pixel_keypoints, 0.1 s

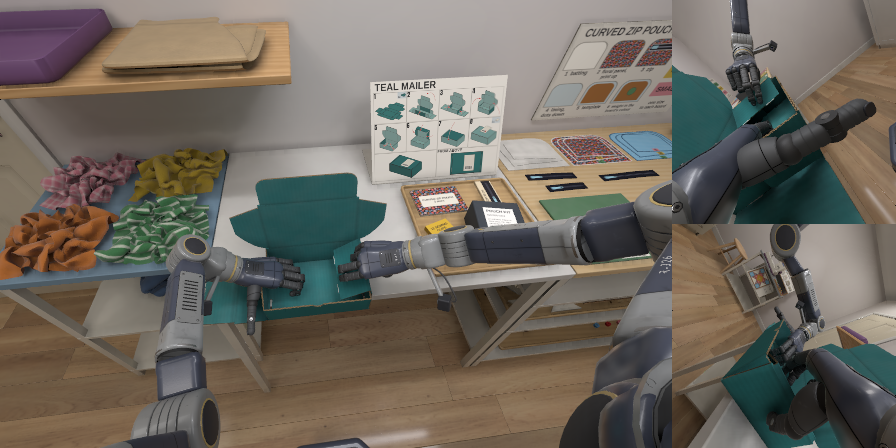R 48 112 715, -41 26 87, -90 2 -43, 49, tips 15 15 124, 23 83 125, 6 75 124, -10 41 60, -21 40 55. L -133 175 750, 24 61 75, -96 24 11, 53, tips 123 -15 39, 23 -81 105, 5 -84 107, -13 -77 105, -32 -69 91. Base. Head -7 49. Camera 1489, 0 -66 -75

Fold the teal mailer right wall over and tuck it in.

R547560500530569498507573502t499502499i501500500m500502500r500500500l500500500 L424570505430610506460600505t500500500i500500500m500500501r500500500l500499500 B500500500 E501500
